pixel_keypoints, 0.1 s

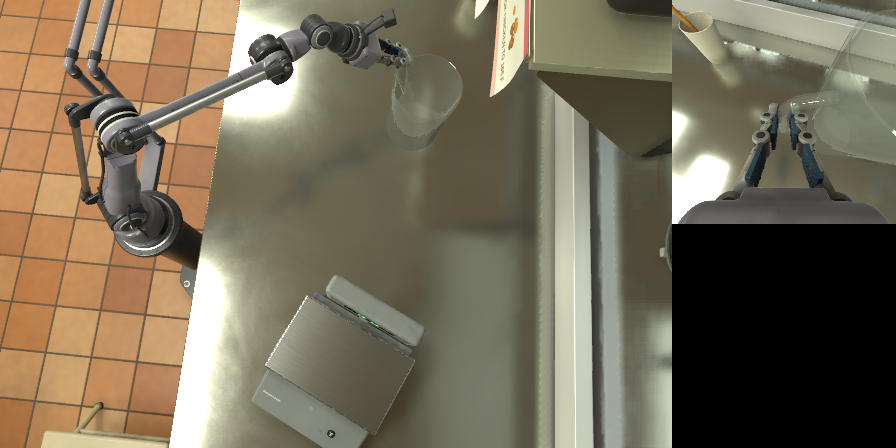R 142 -360 1072, 75 -2 66, 21 95 -21, 12. Camera 2092, 0 -22 -98

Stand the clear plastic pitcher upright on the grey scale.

R509244467550256468552268470
